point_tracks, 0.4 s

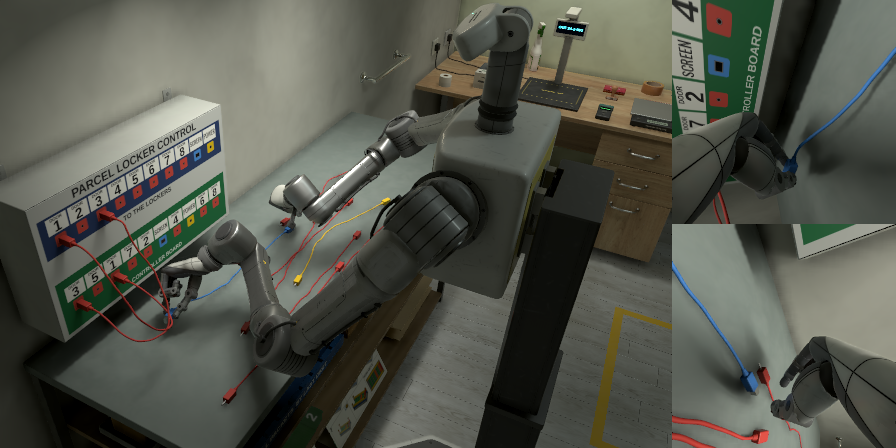R -131 -37 1789, 30 34 89, -86 -32 41, 11, tips 15 31 134, 16 70 135, 7 47 80, -11 43 71. L -389 204 1403, -31 95 -6, 90 27 -34, 4, tips 16 -36 134, 17 -64 135, 7 -49 68, -11 -46 61. Base. Camera 1028, 3 -83 -56
0: (276.1, 195.8, 1.682)
1: (295.9, 212.4, 1.783)
2: (287.5, 209.3, 1.796)
3: (0.015, 0.031, 0.134)
4: (0.016, 0.070, 0.135)
5: (0.007, 0.047, 0.080)
6: (-0.011, 0.043, 0.071)
10: (187.0, 260.9, 1.409)
11: (174.8, 310.8, 1.399)
12: (166.8, 307.7, 1.407)
13: (0.016, -0.036, 0.134)
14: (0.017, -0.064, 0.135)
15: (0.007, -0.049, 0.068)
16: (-0.011, -0.046, 0.061)
base: (0.000, 0.000, 0.000)

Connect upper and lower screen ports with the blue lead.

0: (269.1, 202.6, 1.658)
1: (289.5, 219.1, 1.759)
2: (281.1, 215.9, 1.771)
3: (0.016, 0.031, 0.134)
10: (187.1, 261.1, 1.409)
11: (174.2, 310.8, 1.399)
12: (167.5, 308.1, 1.406)
13: (0.017, -0.044, 0.132)
14: (0.018, -0.057, 0.133)
16: (-0.011, -0.045, 0.061)
